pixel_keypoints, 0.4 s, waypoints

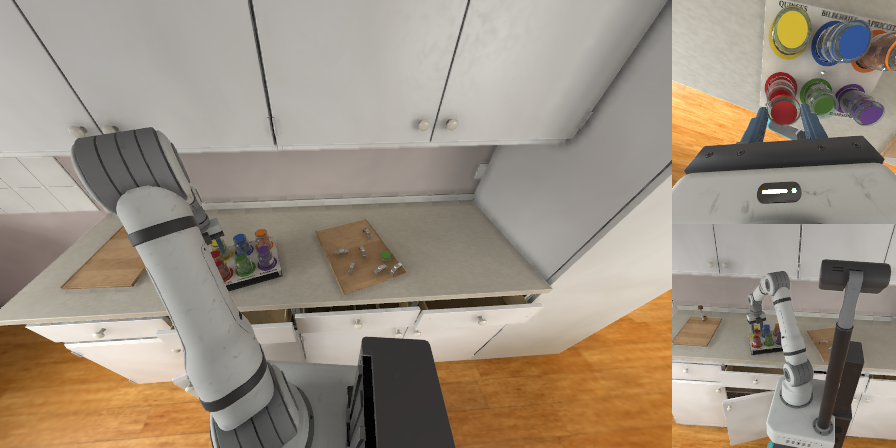R -421 101 770, 1 76 65, 83 -37 42, 47. Base. Head -87 41. Camera 742, 0 -76 -66

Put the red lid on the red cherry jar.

R361504500367549503385538497 B500500500
